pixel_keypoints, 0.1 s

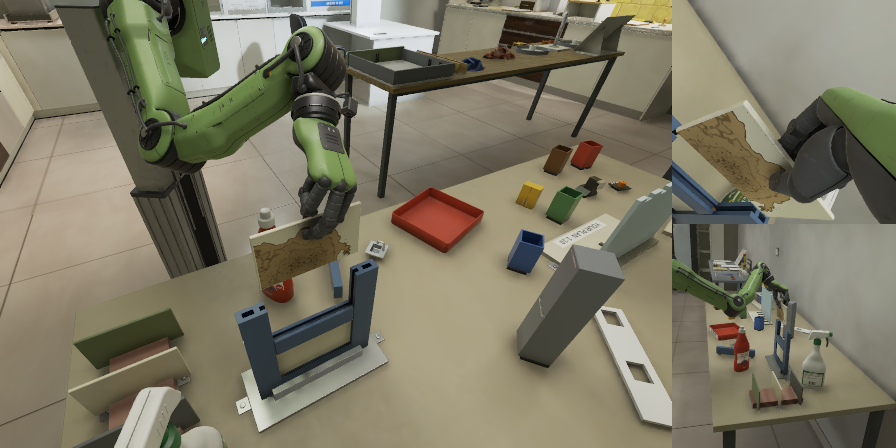R -33 5 438, -37 86 36, 52 51 -68, 2, tips 15 38 124, 24 55 125, 6 55 125, -10 42 56. Base. Camera 1517, 1 -78 -63

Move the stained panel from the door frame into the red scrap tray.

R510371605477481584484489595t501510497i499496499m500495498r500500500 B500500500
